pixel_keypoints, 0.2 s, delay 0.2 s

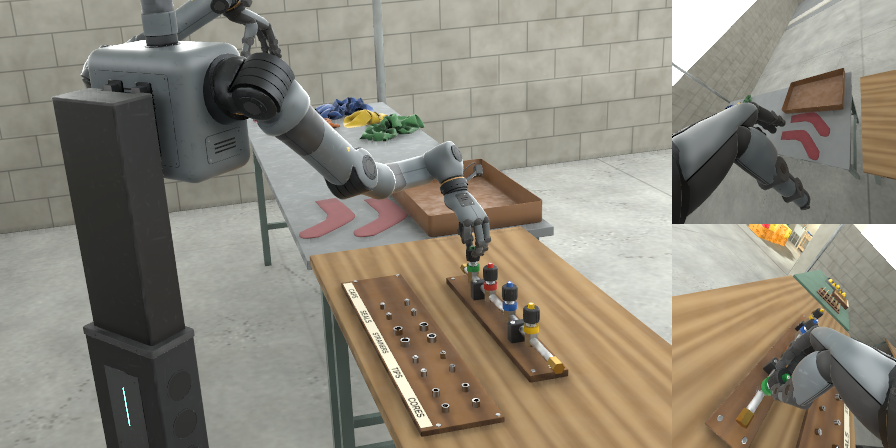R 324 56 1963, 7 94 33, 36 29 -89, 22, tips 16 26 123, 25 63 124, 6 66 124, -14 43 56. L -196 -430 2168, 7 94 34, -61 31 -73, 96, tips 17 13 122, 29 -106 123, 6 -107 125, -18 -107 121. Base. Camera 841, -7 -94 -34

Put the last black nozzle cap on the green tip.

R636461500632529502640539498t500498500i500502500m500501500r500500500 L419179500408256500438245500 B500500500
